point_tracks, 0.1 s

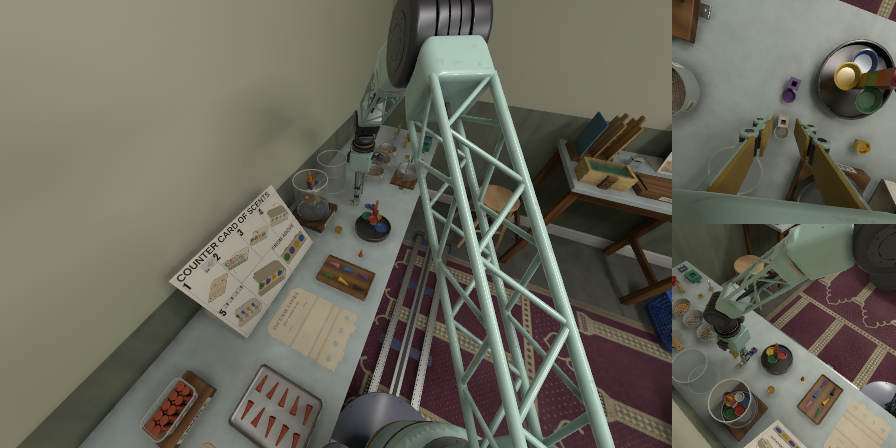R 106 -145 1064, 0 66 76, -28 72 -63, 43. Base. Camera 781, 0 -66 -76
0: (359.6, 171.6, 0.974)
1: (358.8, 188.4, 1.084)
2: (355.9, 196.8, 1.044)
base: (0.000, 0.000, 0.000)

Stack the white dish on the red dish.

0: (359.0, 176.2, 0.993)
1: (358.3, 192.2, 1.103)
2: (355.4, 200.7, 1.063)
